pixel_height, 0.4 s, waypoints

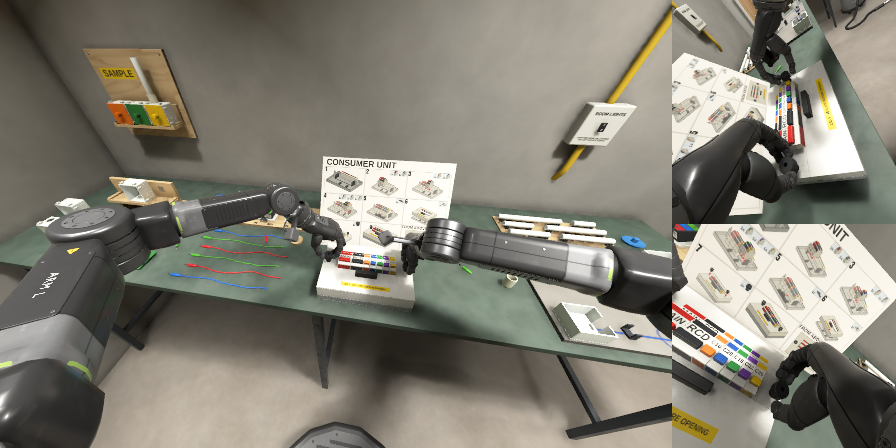R 198 487 402, -1 100 0, 16 0 99, 29, tips 12 24 124, 24 69 125, 6 68 125, -10 40 61, -22 40 55. L -24 485 438, 0 100 0, -98 0 -18, 17, tips 16 -30 124, 24 -63 125, 6 -63 124, -10 -42 56, -22 -42 51. Base. Head 10 39. Camera 573, 0 65 76, 100 0 0

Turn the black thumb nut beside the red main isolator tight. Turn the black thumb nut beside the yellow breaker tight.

R409259104500500500501t501500500i499500500m501502501r500500503l501499504 L328253088500499500486t500497499i500502499m500501499r500499500l501501501 B500500500 E500500
